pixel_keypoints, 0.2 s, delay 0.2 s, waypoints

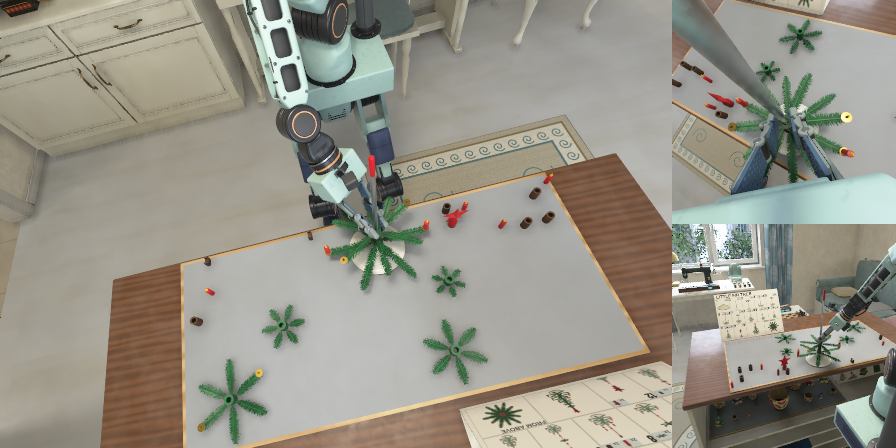R 85 2 772, 54 65 53, -62 74 -26, 21. Camera 849, -13 -43 -90

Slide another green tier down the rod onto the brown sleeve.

R509443501541495497535504505
